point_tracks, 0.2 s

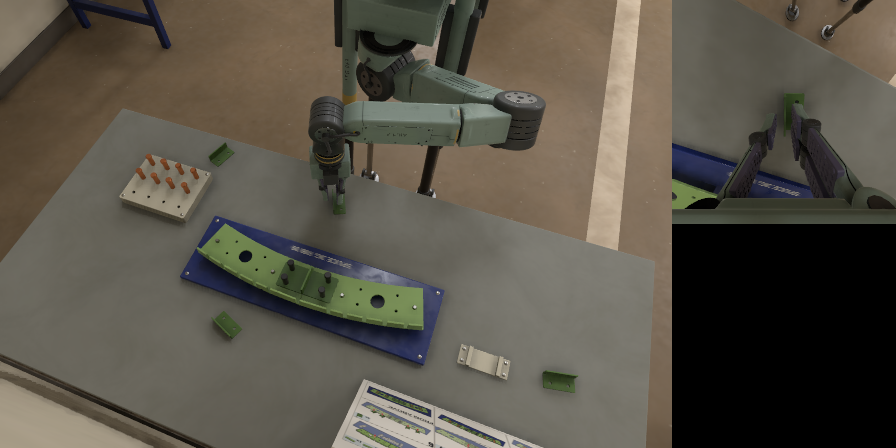R -9 -72 1096, 3 50 87, 100 -7 0, 18. Base. Camera 1823, -3 -50 -87
0: (329.0, 160.8, 0.992)
1: (323.1, 192.7, 1.096)
2: (339.4, 191.6, 1.096)
base: (0.000, 0.000, 0.000)

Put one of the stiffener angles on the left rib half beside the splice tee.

0: (329.1, 161.6, 0.995)
1: (323.2, 193.4, 1.099)
2: (339.5, 192.3, 1.099)
